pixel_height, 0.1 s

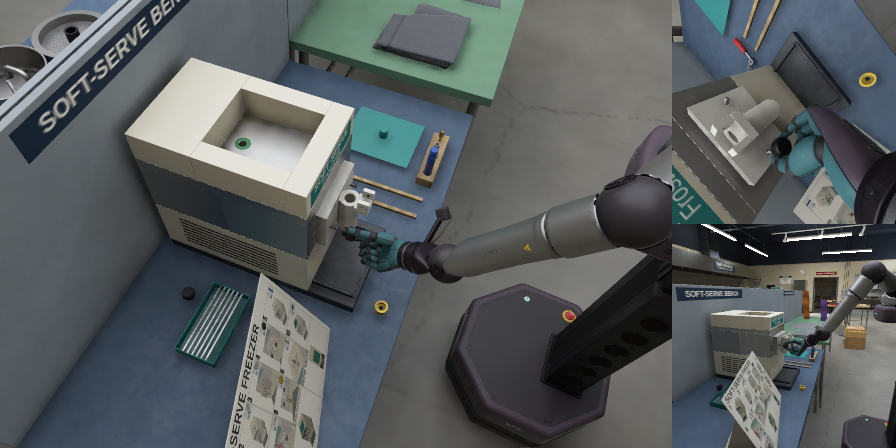R 77 934 590, -93 0 37, 12 94 31, 16, tips 15 25 124, 16 67 126, 6 45 64, -10 43 56, -22 42 51. Base. Camera 1188, 3 83 55, 100 -4 0

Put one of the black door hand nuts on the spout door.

R351232254500499500485t500508498i501491498m500500500r500500500l500499500
